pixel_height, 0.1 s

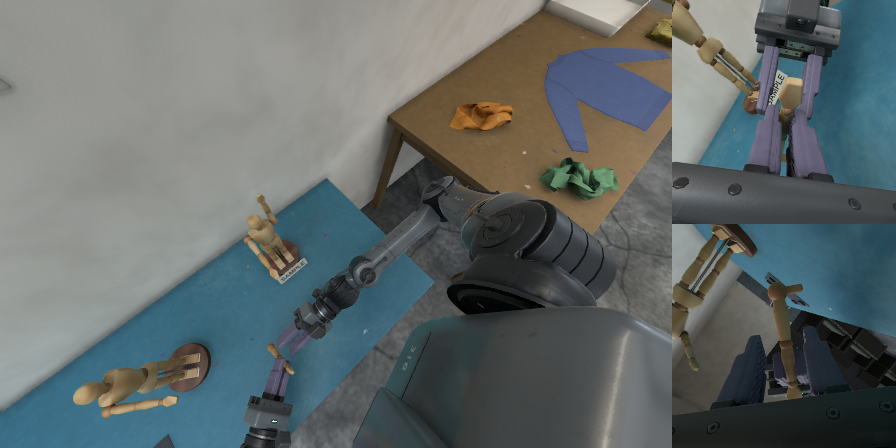R -130 701 -43, -72 30 -63, 60 73 -34, 37. L -137 686 -88, 18 26 95, 60 73 -31, 12. Base. Camera 810, 0 91 41, 100 0 0

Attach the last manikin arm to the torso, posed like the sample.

R282349105500500499500 L281364124500500500488 B500500500
